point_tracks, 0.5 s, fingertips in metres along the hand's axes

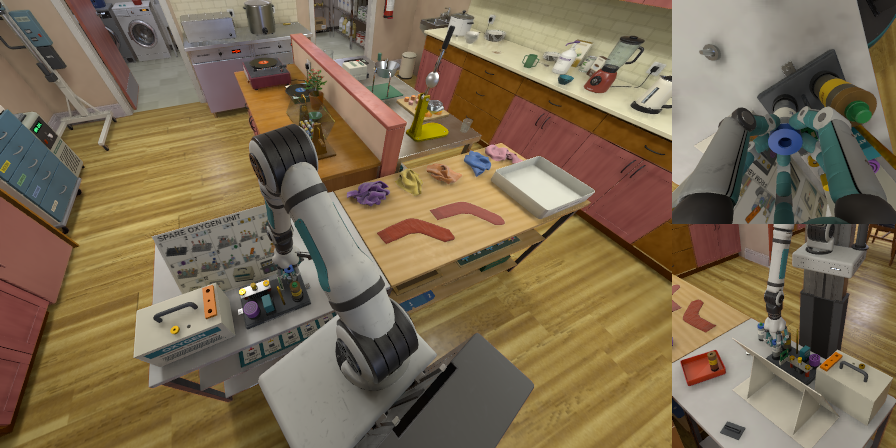R -186 182 1007, -2 63 77, -89 35 -30, 34, tips 0 -21 146, 22 -7 145, 16 21 147, -16 21 146, -22 -7 146. Base. Camera 1017, 0 -64 -77
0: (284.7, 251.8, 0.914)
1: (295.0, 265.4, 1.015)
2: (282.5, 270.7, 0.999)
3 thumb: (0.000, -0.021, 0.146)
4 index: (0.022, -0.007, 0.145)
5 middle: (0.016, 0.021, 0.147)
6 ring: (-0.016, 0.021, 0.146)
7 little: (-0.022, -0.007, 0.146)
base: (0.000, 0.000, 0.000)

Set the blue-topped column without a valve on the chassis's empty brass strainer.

0: (284.7, 252.2, 0.915)
1: (295.4, 265.6, 1.016)
2: (282.3, 271.0, 0.999)
3 thumb: (0.000, -0.023, 0.146)
4 index: (0.023, -0.007, 0.145)
5 middle: (0.017, 0.022, 0.146)
6 ring: (-0.017, 0.022, 0.146)
7 little: (-0.024, -0.007, 0.146)
